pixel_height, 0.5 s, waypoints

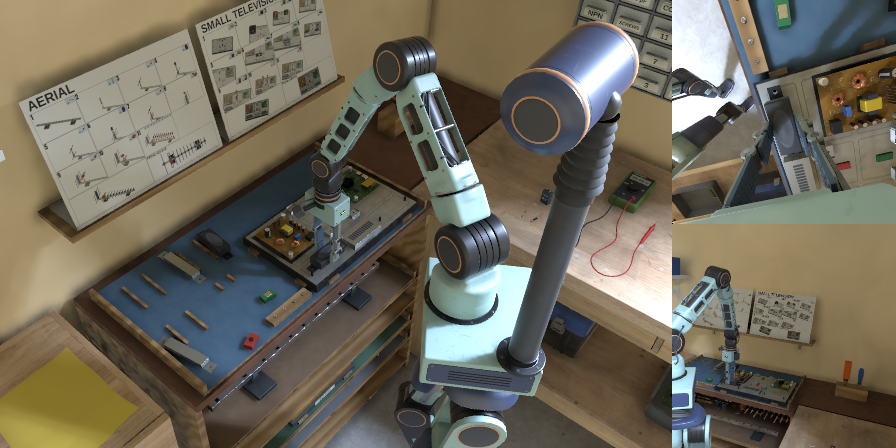R -6 1214 1226, 0 100 0, -75 0 66, 39. Base. Camera 1299, 1 68 74, 100 -1 0

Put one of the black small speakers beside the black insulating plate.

R326249084501500501491 B500500500
